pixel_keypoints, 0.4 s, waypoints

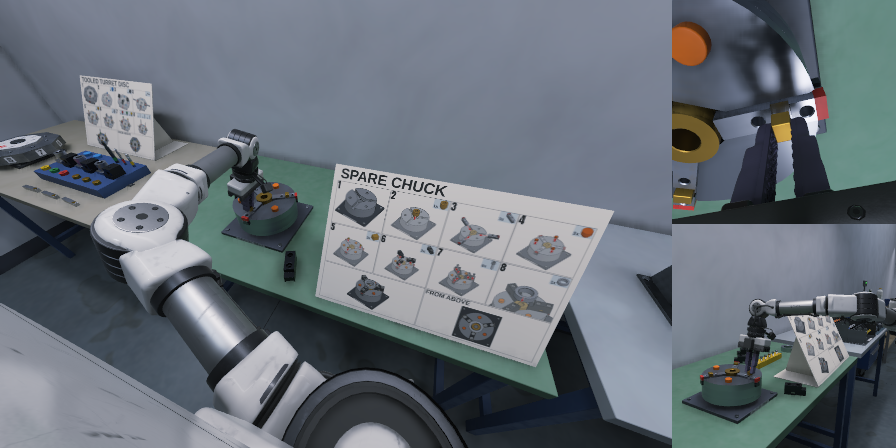R -291 -62 743, -23 64 73, -35 65 -68, 13. Base. Camera 614, 0 -72 -70

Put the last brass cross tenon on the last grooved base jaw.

R410429501414469495410474507 B500500500
